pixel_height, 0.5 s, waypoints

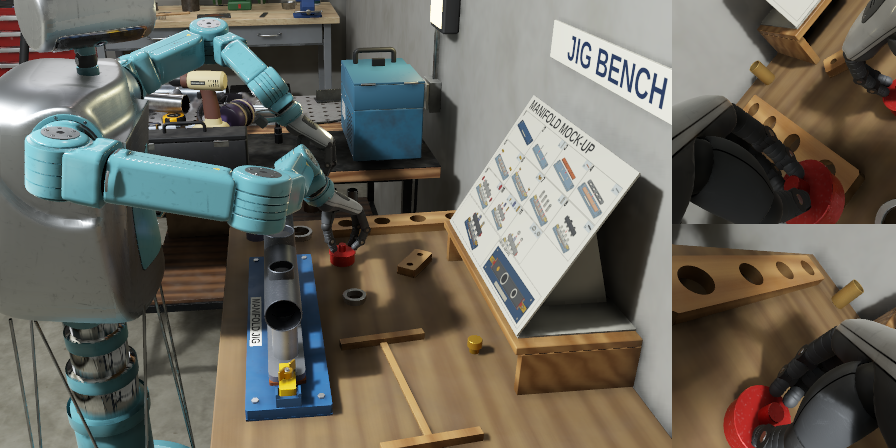R 9 671 1328, 0 100 0, 90 0 43, 28, tips 15 26 124, 21 68 125, 4 69 125. L -48 576 1483, 0 100 0, -99 0 12, 6, tips 16 -35 124, 22 -58 126, 4 -53 125. Base. Camera 713, 0 43 90, 100 1 0

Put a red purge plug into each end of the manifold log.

R342243041500500500489t500506500i500494500m500494500 L316174138500500500494t504481493i498517493m500504498 B500500500
